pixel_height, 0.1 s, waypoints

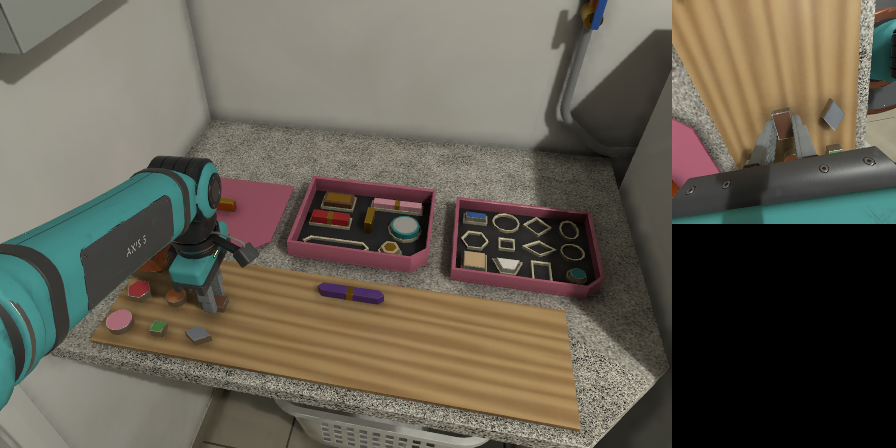R -212 650 539, 0 100 0, -20 0 -98, 23. Camera 678, -2 68 74, 100 2 0

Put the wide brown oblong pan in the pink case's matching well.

R215285056500500500492
